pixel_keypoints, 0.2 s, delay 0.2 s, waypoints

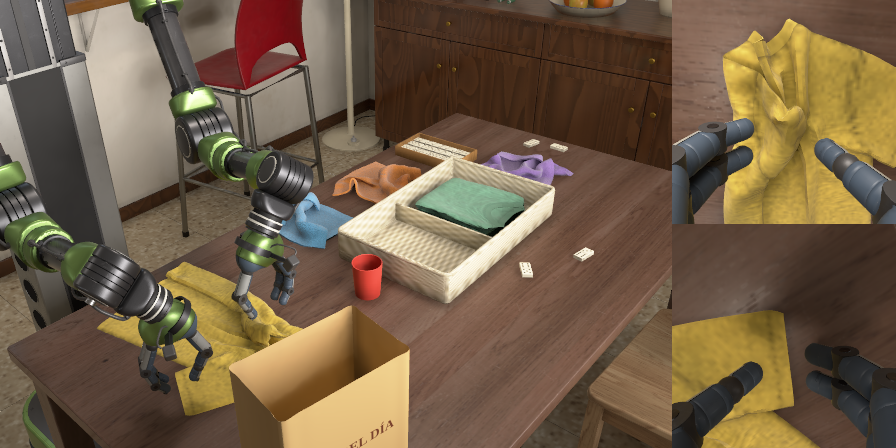R -262 255 1176, 4 86 51, -94 20 -26, 31, tips 0 -25 145, 12 24 146, -12 24 146. L -126 141 1265, 4 86 51, -69 39 -60, 45, tips 0 32 146, 12 -31 146, -12 -31 147. Base. Camera 864, -4 -86 -51

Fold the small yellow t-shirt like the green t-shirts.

R334664511361740510331752511t500500500i500501500m500500500 L420555516411649517440625514t500500500i500500500m500500500 B500500500
